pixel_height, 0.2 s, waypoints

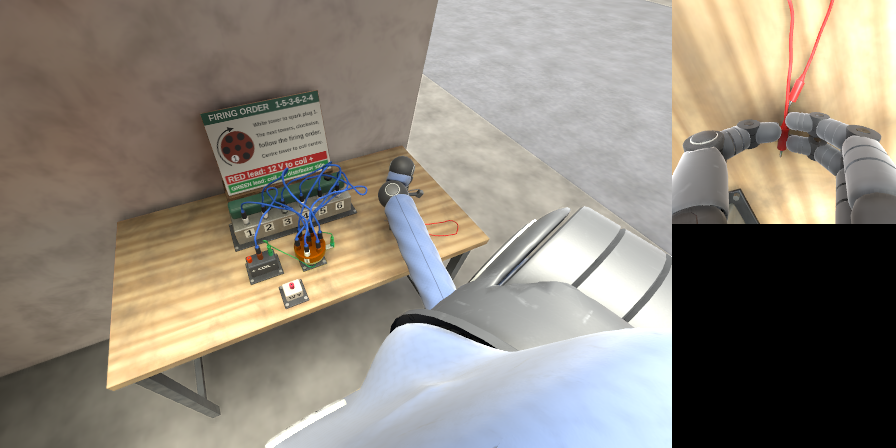R 222 868 738, 7 100 2, 1 2 -100, 5, tips 0 -15 158, 15 11 160, -15 14 160. Base. Head -38 50. Camera 899, 0 77 64, 100 0 0

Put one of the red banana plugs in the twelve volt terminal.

R394220032501499499495t500503498i500499499m500497499 B500500500
